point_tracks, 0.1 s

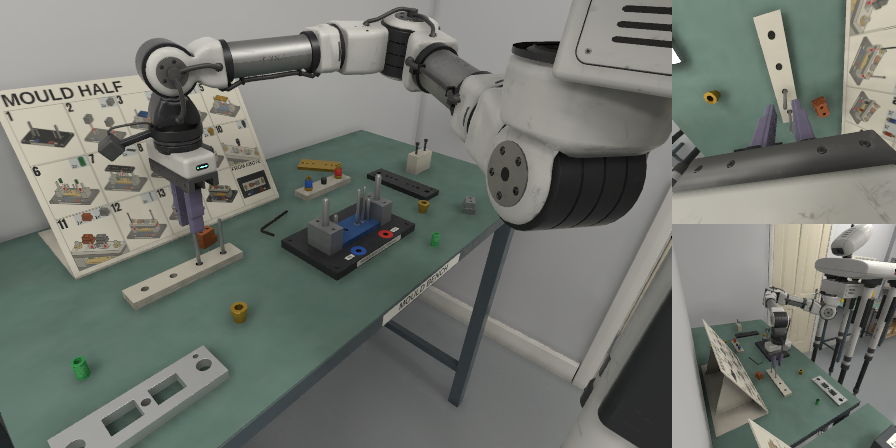R -224 -5 625, -4 87 50, -73 -37 57, 22. Base. Camera 418, 4 -86 -51
0: (178.2, 145.4, 0.565)
1: (197.4, 225.0, 0.613)
2: (182.9, 215.1, 0.637)
base: (0.000, 0.000, 0.000)

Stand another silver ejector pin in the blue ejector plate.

0: (180.2, 157.6, 0.574)
1: (199.0, 235.0, 0.622)
2: (184.6, 224.9, 0.646)
